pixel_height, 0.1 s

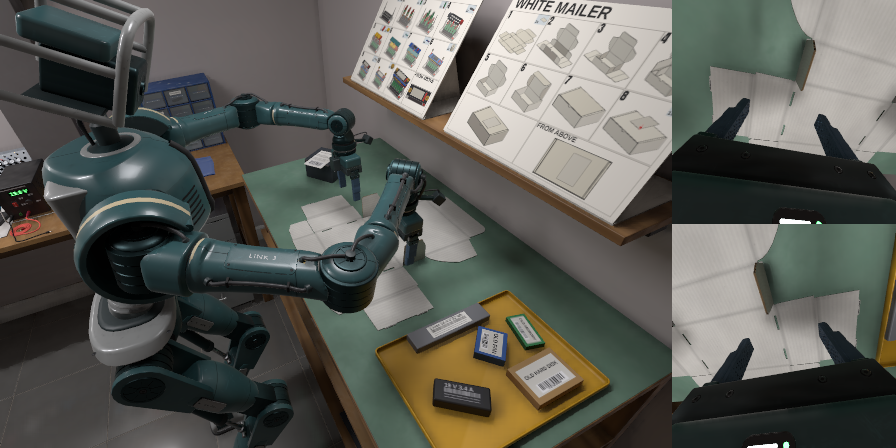R 106 602 685, -2 100 8, 39 8 -92, 92. L -5 602 952, 5 100 -8, 39 -9 -92, 91. Base. Camera 703, -5 61 79, 100 8 0

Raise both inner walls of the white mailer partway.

R396265082498500500500 L336190083502500501500 B500500500
